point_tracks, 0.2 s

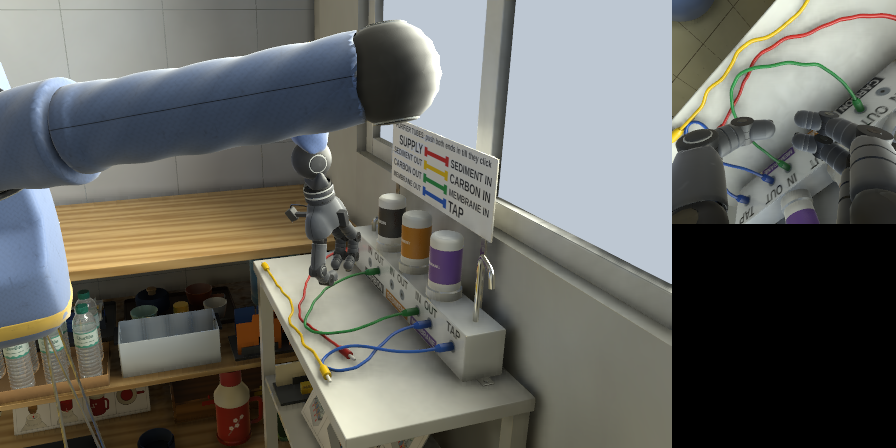R 4 104 1296, 19 87 46, 45 -50 74, 20, tips 0 -22 158, 15 21 160, -15 21 160. Base. Camera 641, 0 -94 -33
0: (325.6, 223.1, 1.240)
1: (332.7, 278.3, 1.281)
2: (341.3, 267.5, 1.311)
3: (0.000, -0.022, 0.158)
4: (0.015, 0.021, 0.160)
5: (-0.015, 0.021, 0.160)
base: (0.000, 0.000, 0.000)

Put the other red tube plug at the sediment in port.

0: (329.9, 230.7, 1.197)
1: (332.2, 289.2, 1.232)
2: (343.8, 279.7, 1.260)
